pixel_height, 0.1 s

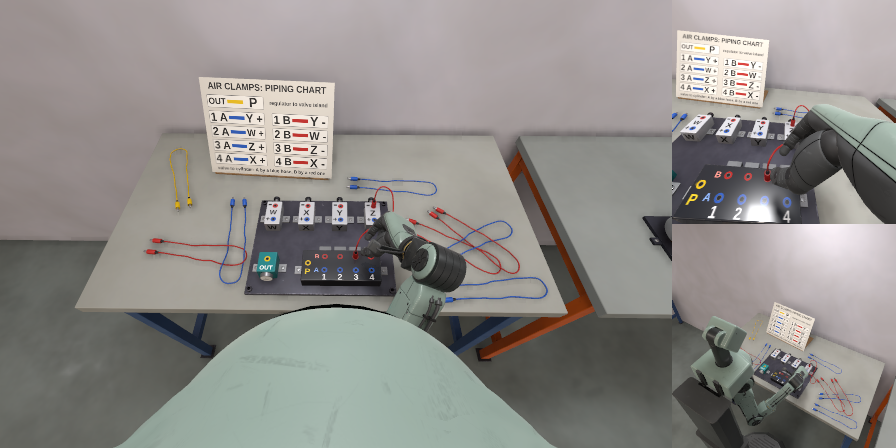R 81 649 380, -47 87 15, 27 -1 96, 12, tips 20 34 149, 20 78 150, 8 52 89, -13 49 79. Base. Head 0 56. Camera 782, 0 83 56, 100 0 0

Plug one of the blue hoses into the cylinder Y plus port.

R371239154499500500501t500500501i500500500m500501500r500500500 B500500500
